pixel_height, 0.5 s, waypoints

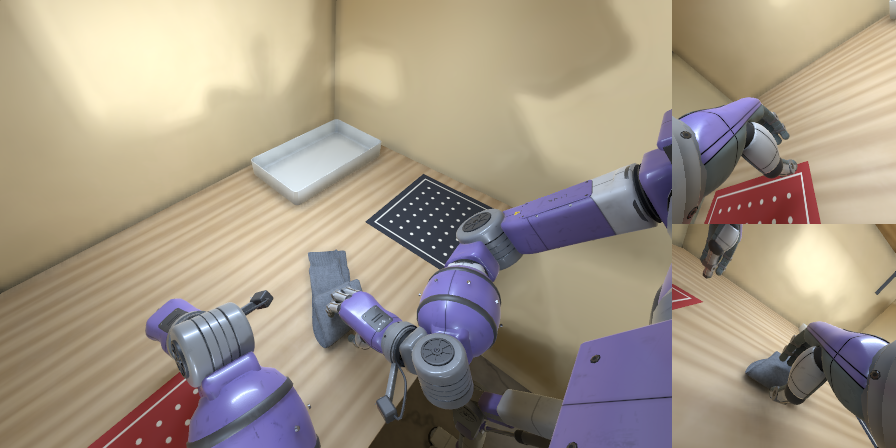R 23 551 261, -26 91 31, -58 -41 70, 45, tips 15 17 124, 21 76 126, 4 76 125, -13 77 122. L -233 511 217, -12 99 7, 85 14 -52, 35, tips 15 -21 124, 21 -72 126, 4 -71 125, -13 -73 121. Base. Camera 596, 1 72 69, 100 -2 0

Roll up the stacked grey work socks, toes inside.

R341326025500501501495t500503500i500496499m500497500r500497500 L193336085500500500499t500500500i500500500 B500500500
